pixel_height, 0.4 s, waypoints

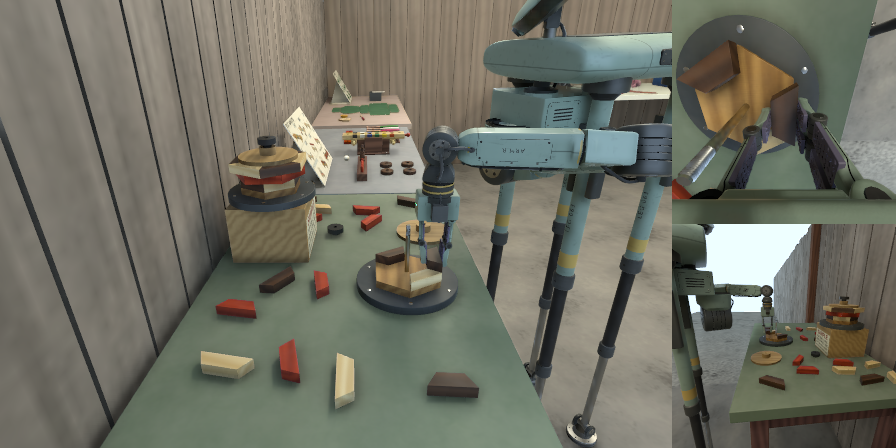R 199 451 804, 0 100 0, 100 0 -7, 29. Base. Camera 531, -2 42 91, 100 4 0

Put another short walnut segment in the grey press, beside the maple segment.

R431262058500500500492 B500500500
